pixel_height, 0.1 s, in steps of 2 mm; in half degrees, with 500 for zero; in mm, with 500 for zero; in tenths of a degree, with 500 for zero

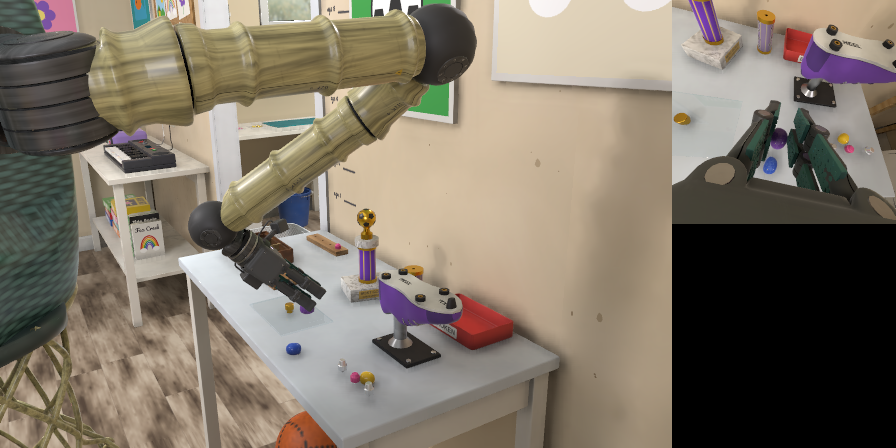R -69 466 1072, 68 69 25, 34 0 -94, 21. Base. Camera 1344, -1 29 96, 100 3 0

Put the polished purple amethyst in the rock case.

R292282441500490501479 B500500500
